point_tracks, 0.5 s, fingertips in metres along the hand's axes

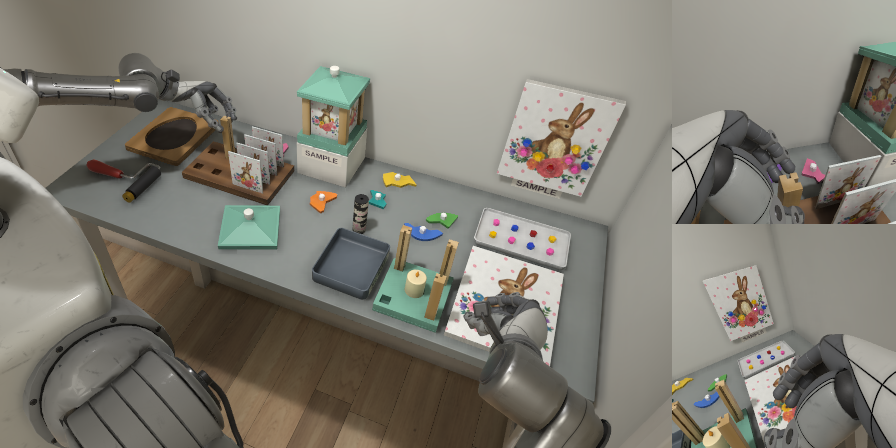R 236 140 836, -34 0 94, 90 -29 33, 30, tips 15 27 134, 25 74 135, 6 74 135, -11 74 131. L -282 -260 1326, 54 74 40, -39 64 -66, 34, tips 14 -26 134, 26 -76 135, 7 -76 135, -11 -43 71. Base. Camera 892, 3 -71 -71
0: (535.7, 324.3, 0.723)
1: (470.0, 315.9, 0.828)
2: (495.4, 305.0, 0.844)
3 thumb: (0.015, 0.027, 0.134)
4 index: (0.025, 0.074, 0.135)
5 middle: (0.006, 0.074, 0.135)
6 ring: (-0.011, 0.074, 0.131)
10: (192.8, 80.5, 1.278)
11: (217.9, 126.1, 1.309)
12: (229.1, 115.2, 1.344)
13 thumb: (0.014, -0.026, 0.134)
14 index: (0.026, -0.076, 0.135)
15 middle: (0.007, -0.076, 0.135)
16 ring: (-0.011, -0.043, 0.071)
base: (0.000, 0.000, 0.000)

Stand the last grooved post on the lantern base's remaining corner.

0: (535.6, 324.4, 0.723)
1: (469.9, 315.9, 0.828)
2: (495.3, 305.0, 0.844)
3 thumb: (0.014, 0.027, 0.134)
4 index: (0.025, 0.073, 0.135)
10: (192.7, 80.6, 1.278)
11: (219.2, 124.9, 1.313)
12: (227.7, 116.7, 1.340)
13 thumb: (0.016, -0.034, 0.134)
14 index: (0.026, -0.070, 0.135)
15 middle: (0.007, -0.068, 0.135)
16 ring: (-0.011, -0.044, 0.071)
